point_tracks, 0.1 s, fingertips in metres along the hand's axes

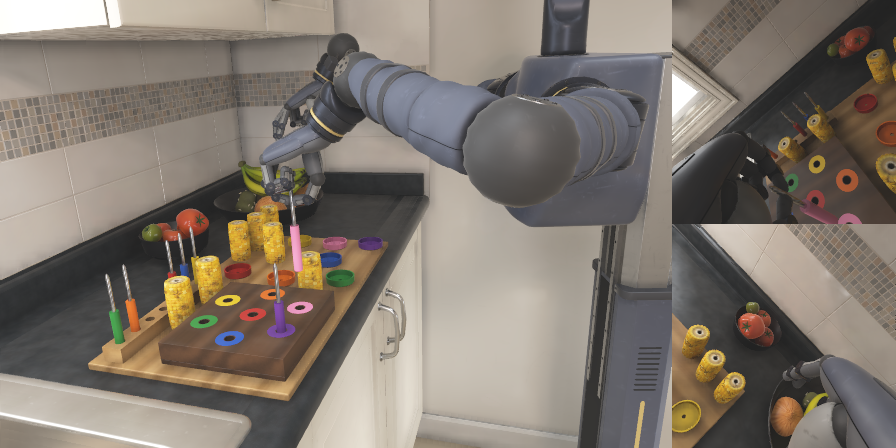R -78 -201 1265, 6 95 31, -100 3 9, 96, tips 15 -12 123, 23 106 124, 6 106 125, -10 40 66, -21 39 60. L -70 -24 812, -5 95 31, 95 14 -28, 0, tips 18 -36 105, 19 -53 108, 7 -44 65, -10 -42 58, -22 -41 52. Base. Camera 437, -6 -95 -31
0: (298.3, 85.9, 1.228)
1: (326.5, 137.0, 1.260)
2: (278.0, 139.1, 1.270)
3 thumb: (0.015, -0.012, 0.123)
4 index: (0.023, 0.106, 0.124)
5 middle: (0.006, 0.106, 0.125)
6 ring: (-0.010, 0.040, 0.066)
7 little: (-0.021, 0.039, 0.060)
10: (290.3, 127.6, 0.775)
11: (294.8, 207.8, 0.809)
12: (282.6, 206.1, 0.815)
13 thumb: (0.018, -0.036, 0.105)
14 index: (0.019, -0.053, 0.108)
15 middle: (0.007, -0.044, 0.065)
16 ring: (-0.010, -0.042, 0.058)
17 little: (-0.022, -0.041, 0.052)
base: (0.000, 0.000, 0.000)

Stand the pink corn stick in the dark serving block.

0: (298.3, 85.9, 1.228)
1: (326.5, 137.0, 1.259)
2: (278.0, 139.1, 1.270)
10: (291.2, 148.3, 0.785)
11: (295.7, 226.7, 0.819)
12: (283.5, 224.8, 0.825)
13 thumb: (0.018, -0.039, 0.104)
14 index: (0.020, -0.050, 0.106)
15 middle: (0.007, -0.044, 0.064)
16 ring: (-0.011, -0.041, 0.058)
17 little: (-0.021, -0.041, 0.053)
